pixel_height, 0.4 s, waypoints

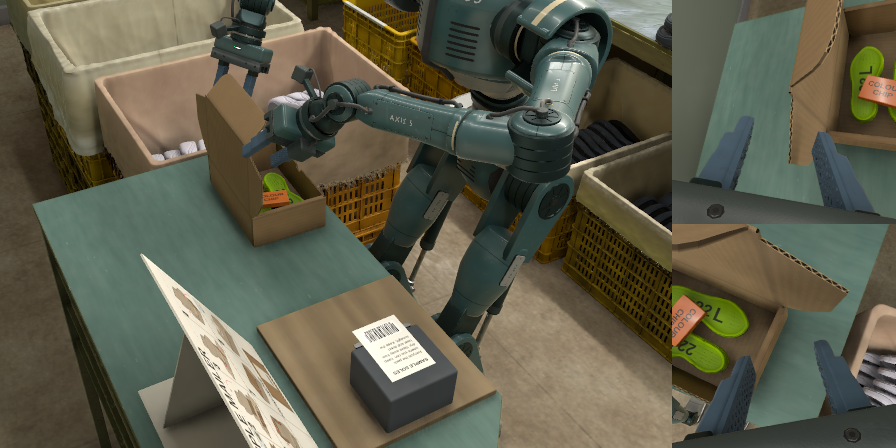R -198 800 1396, -27 88 -39, -89 -7 45, 50. L -108 738 1109, -67 68 30, 74 55 39, 50. Base. Camera 966, 1 62 78, 100 -2 0

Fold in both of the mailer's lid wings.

R214079212508449495500 L255165206510496452500 B500500500
